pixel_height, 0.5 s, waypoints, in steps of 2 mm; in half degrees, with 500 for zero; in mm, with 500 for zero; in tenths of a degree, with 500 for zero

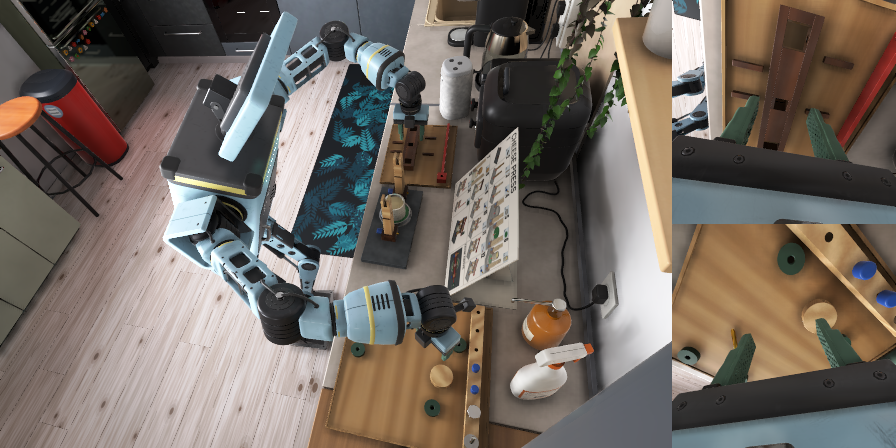R 62 1021 345, -1 100 -1, 62 0 -79, 73. L 86 1054 1088, -1 100 -1, 97 0 -24, 57. Base. Camera 2028, -14 81 57, 99 17 0

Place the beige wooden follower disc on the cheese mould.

R442371488500500499500 L411135488500500500500
